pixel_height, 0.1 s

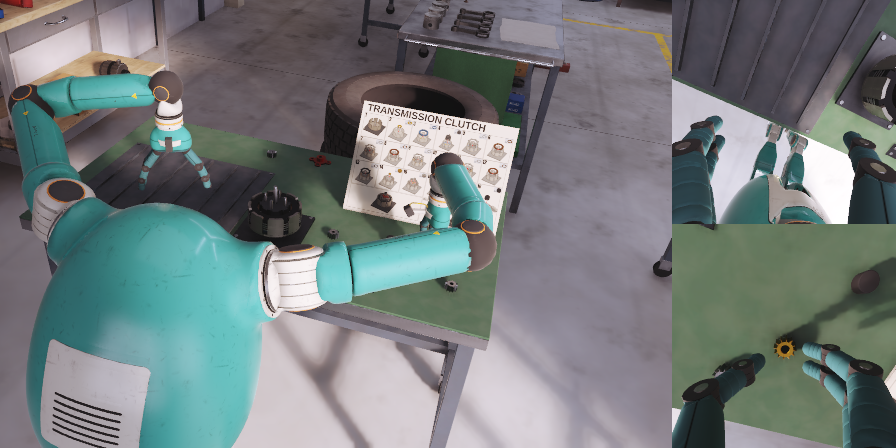R 306 902 1212, 0 100 0, -10 0 100, 40, tips 0 -29 145, 12 28 146, -12 28 146. L -317 777 1248, 1 100 0, 99 -1 11, 126, tips 0 75 145, 12 -74 146, -12 -74 146. Base. Camera 945, 5 57 82, 100 -8 0

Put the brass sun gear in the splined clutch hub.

R428255025500492500499t500500500i500500500m500501500 L174181167t500501500i500500500m500500500 B500500500
